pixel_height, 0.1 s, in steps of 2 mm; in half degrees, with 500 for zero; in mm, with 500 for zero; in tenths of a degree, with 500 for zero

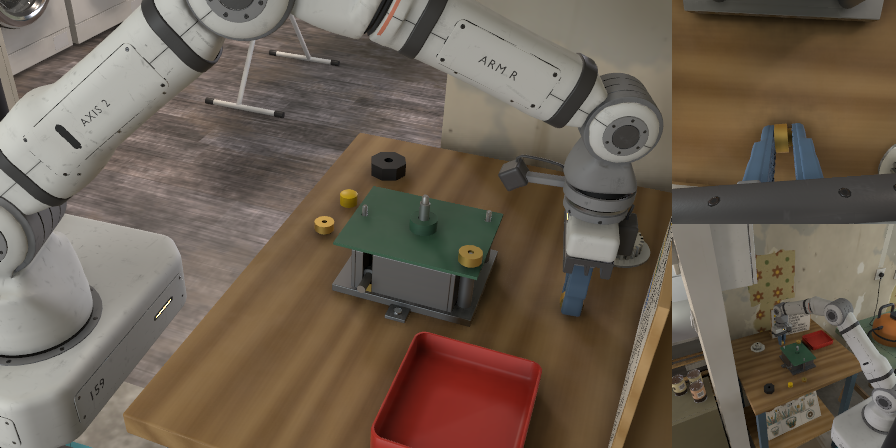R 268 536 639, 0 100 0, 26 0 97, 15. Base. Camera 1412, 0 56 83, 100 0 0

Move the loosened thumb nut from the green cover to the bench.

R571294440500500500485 B500500500
